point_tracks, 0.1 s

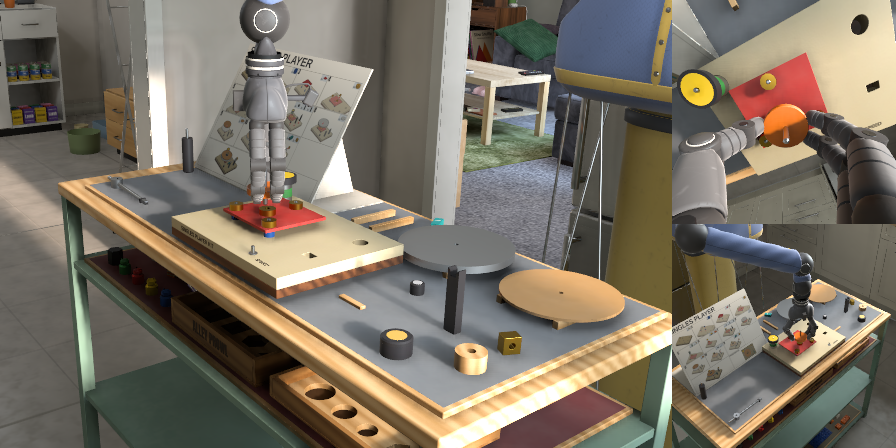R -116 -66 1326, -3 94 33, 16 33 -93, 50, tips 0 -36 176, 15 36 178, -15 36 178. Base. Camera 500, 3 -94 -33
0: (263.8, 110.2, 1.286)
1: (262.3, 176.9, 1.358)
2: (265.5, 189.0, 1.293)
3: (0.000, -0.036, 0.176)
4: (0.015, 0.036, 0.178)
5: (-0.015, 0.036, 0.178)
base: (0.000, 0.000, 0.000)

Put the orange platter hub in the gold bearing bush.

0: (266.0, 116.8, 1.290)
1: (264.8, 184.2, 1.355)
2: (267.4, 193.9, 1.304)
3: (0.000, -0.021, 0.172)
4: (0.015, 0.025, 0.175)
5: (-0.015, 0.024, 0.175)
